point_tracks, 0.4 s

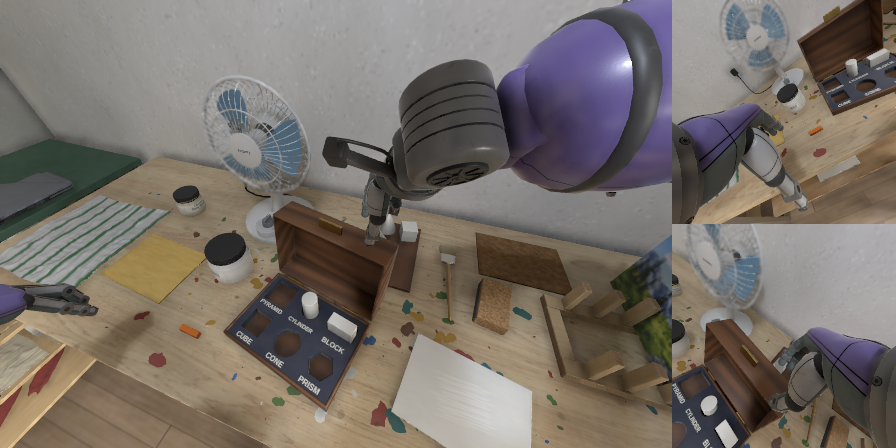R 55 0 397, -15 73 67, 13 -66 74, 48, tips 15 15 125, 24 78 126, 6 78 126, -10 40 66. L -389 164 333, 0 73 68, -29 65 -70, 96, tips 15 12 123, 21 -106 124, 4 -106 125, -13 -107 122. Base. Head 0 43. Camera 672, 0 -73 -68
0: (392.8, 153.6, 0.316)
1: (369.0, 238.1, 0.372)
2: (370.4, 209.6, 0.422)
3: (0.015, 0.015, 0.125)
4: (0.024, 0.078, 0.126)
5: (0.006, 0.078, 0.126)
6: (-0.010, 0.040, 0.066)
10: (-54.8, 299.7, 0.251)
11: (-13.8, 396.6, 0.293)
12: (84.7, 307.9, 0.374)
13: (0.015, 0.012, 0.123)
14: (0.021, -0.106, 0.124)
15: (0.004, -0.106, 0.125)
16: (-0.013, -0.107, 0.122)
base: (0.000, 0.000, 0.000)
head: (0.001, 0.752)

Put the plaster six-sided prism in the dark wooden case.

0: (414.8, 132.3, 0.361)
1: (391.3, 211.4, 0.413)
2: (381.2, 187.8, 0.463)
10: (-55.0, 299.8, 0.251)
11: (-14.1, 396.7, 0.293)
12: (84.5, 308.0, 0.374)
base: (0.000, 0.000, 0.001)
